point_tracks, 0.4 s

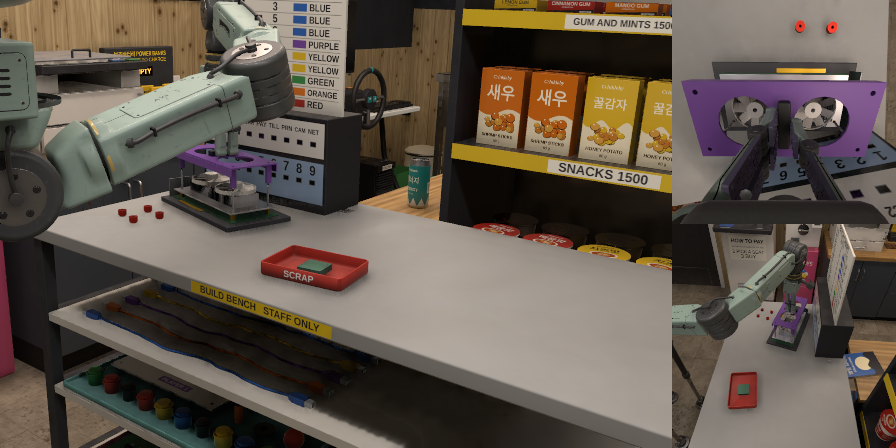R -216 -152 1415, -4 96 29, -63 -24 74, 13. Base. Camera 400, 4 -96 -29
0: (221.9, 80.4, 1.380)
1: (227.0, 145.3, 1.403)
2: (218.0, 142.4, 1.427)
base: (0.000, 0.000, 0.000)

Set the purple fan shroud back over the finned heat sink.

0: (221.9, 90.5, 1.386)
1: (225.2, 154.4, 1.413)
2: (219.8, 152.6, 1.428)
